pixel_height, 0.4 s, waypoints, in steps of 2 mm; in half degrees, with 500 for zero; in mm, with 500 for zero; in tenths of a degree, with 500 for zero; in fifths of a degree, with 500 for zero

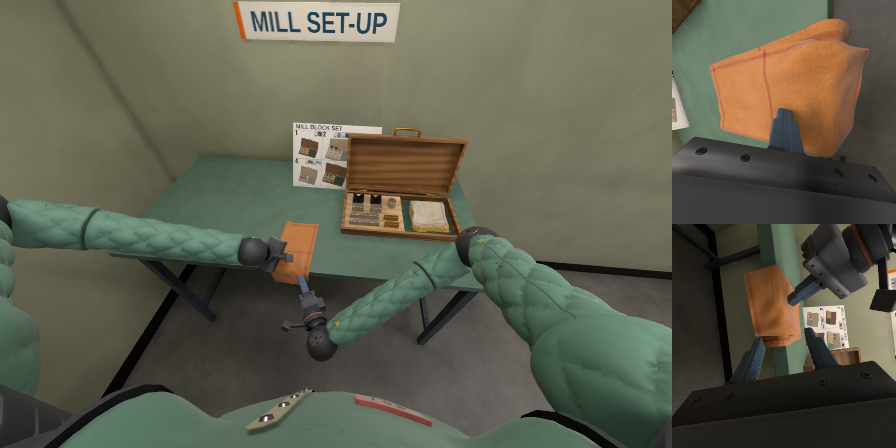R -112 714 366, -36 17 92, -6 -98 16, 56. L -188 709 485, 27 83 49, -40 56 -73, 0. Base. Head 3 47. Camera 1586, 0 74 68, 100 0 0

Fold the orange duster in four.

R302284436 L283260438500500500500 B500500500 E501499
